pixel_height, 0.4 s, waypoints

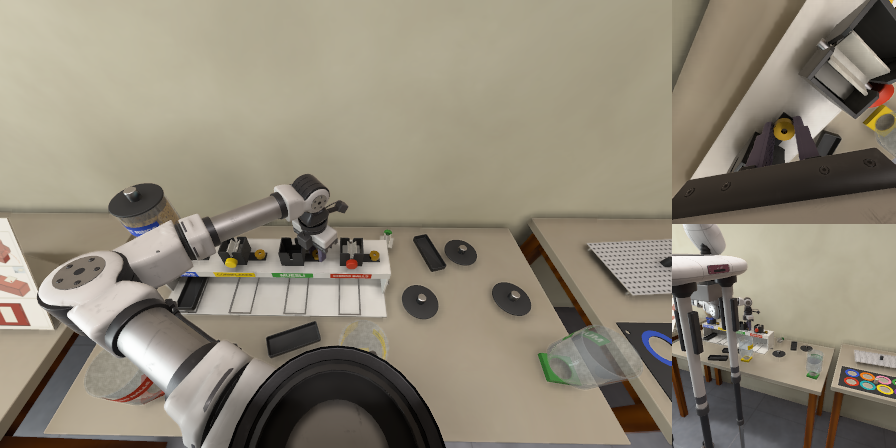R -52 583 405, 1 100 1, 76 0 -65, 27. Base. Head 1 49. Camera 734, 0 75 66, 100 0 0

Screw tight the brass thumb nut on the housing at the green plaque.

R316253151500608502490 B500500500
